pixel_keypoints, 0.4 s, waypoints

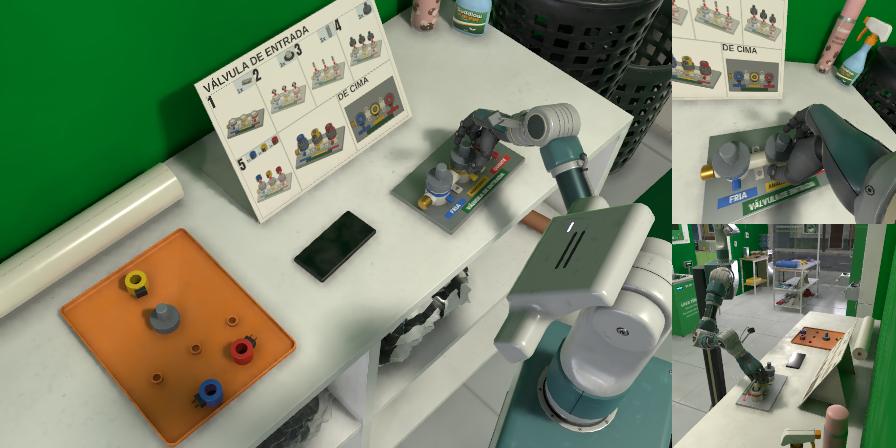R 250 -137 1512, -41 60 69, -23 -80 55, 39, tips 15 10 124, 15 84 126, 6 44 75, -10 40 66, -21 39 59. Base. Camera 2127, 1 -58 -81

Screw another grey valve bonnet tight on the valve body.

R661330501631408502623379499t500506500i500496500m500500500r500500500l500500500 B500500500
